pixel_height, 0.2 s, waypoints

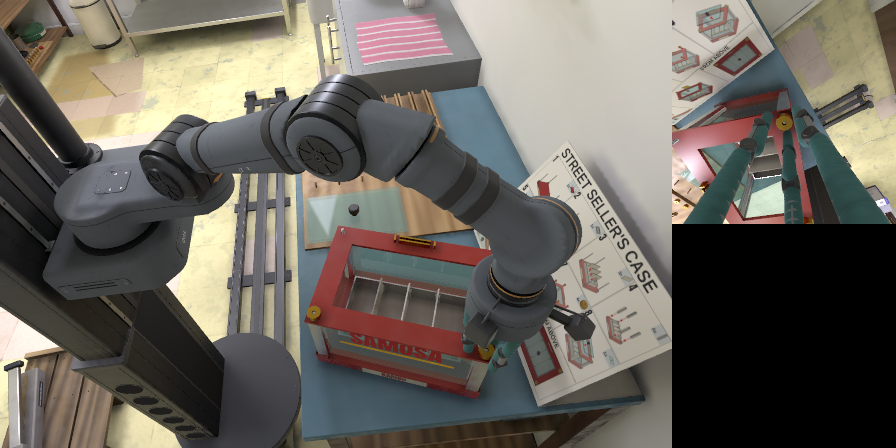R 169 676 275, -1 100 0, 25 0 -97, 37. Base. Camera 875, -8 77 63, 99 10 0

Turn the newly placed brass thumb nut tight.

R485348199501445500463
